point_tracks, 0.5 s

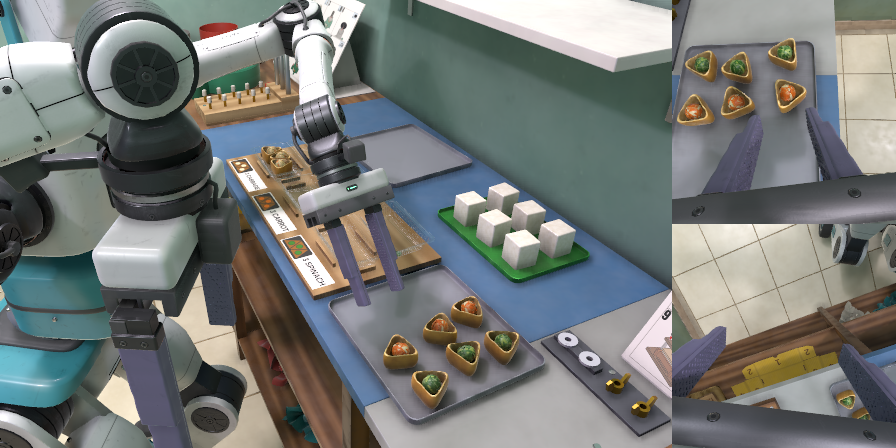R -113 121 465, 1 84 55, 9 -55 83, 128. L 62 95 811, 33 94 2, -83 31 -46, 50. Base. Camera 616, -1 -84 -55
0: (175.1, 251.2, 0.399)
1: (169.7, 446.8, 0.403)
2: (221.8, 308.4, 0.527)
10: (350.4, 210.7, 0.808)
11: (358.4, 297.8, 0.795)
12: (396.7, 280.5, 0.827)
base: (0.000, 0.000, 0.000)

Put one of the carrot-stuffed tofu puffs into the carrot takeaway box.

0: (175.4, 251.3, 0.399)
1: (170.0, 446.7, 0.404)
2: (222.1, 308.2, 0.527)
10: (362.7, 243.4, 0.777)
11: (372.7, 334.5, 0.764)
12: (411.5, 314.5, 0.796)
